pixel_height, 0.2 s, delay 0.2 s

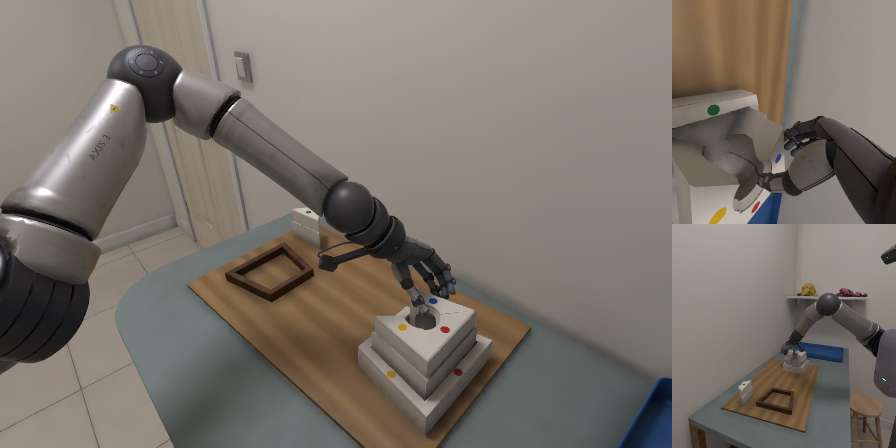R 124 415 465, 42 73 -53, 57 24 78, 46, tips 13 10 105, 18 69 105, 4 68 105, -10 67 102. Base. Camera 531, -3 50 86, 100 5 0

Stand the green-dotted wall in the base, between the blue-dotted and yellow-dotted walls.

R433268178500500500502t500498500i500501500m500501500r500503500 B500500500
